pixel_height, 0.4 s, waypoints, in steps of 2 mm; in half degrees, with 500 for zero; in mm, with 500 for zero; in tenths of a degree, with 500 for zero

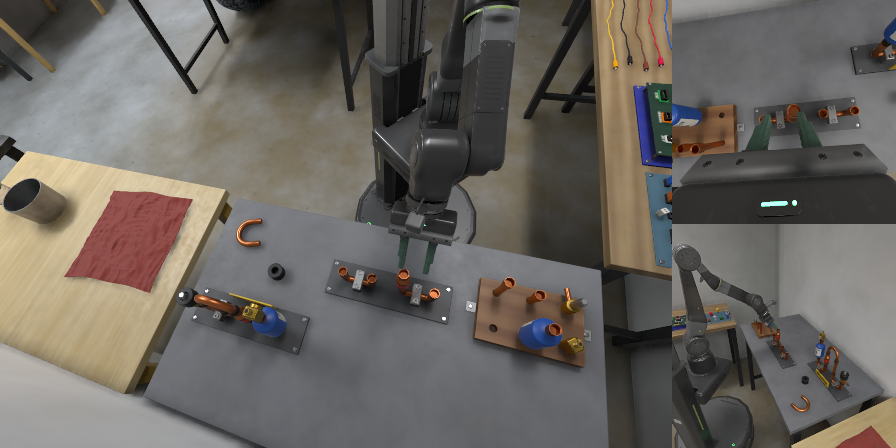R 66 605 203, -14 84 -52, -95 3 30, 36. Base. Camera 1592, -13 89 44, 99 14 0

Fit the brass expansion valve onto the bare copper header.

R493269483517517491500 B500500500
